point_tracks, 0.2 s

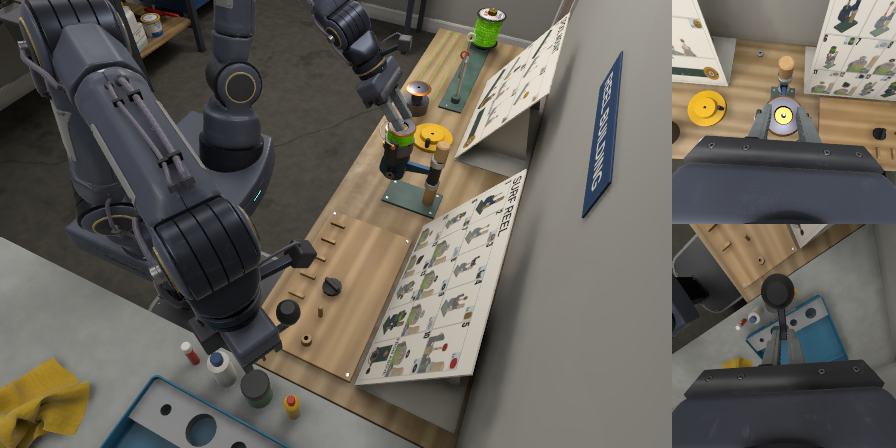R -111 156 530, -2 61 79, 63 62 -47, 9. L 144 -228 916, 55 70 47, -43 71 -56, 35. Base. Camera 802, 2 -61 -79
0: (229.8, 302.9, 0.435)
1: (241.2, 337.9, 0.537)
2: (253.3, 355.3, 0.524)
10: (373.3, 70.9, 0.860)
11: (396.7, 125.8, 0.900)
12: (405.3, 111.3, 0.931)
base: (0.000, 0.000, 0.000)

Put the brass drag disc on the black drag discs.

0: (229.9, 302.9, 0.435)
1: (243.1, 340.3, 0.535)
2: (251.5, 352.5, 0.526)
10: (371.5, 69.6, 0.856)
11: (394.7, 125.4, 0.895)
12: (404.1, 109.7, 0.929)
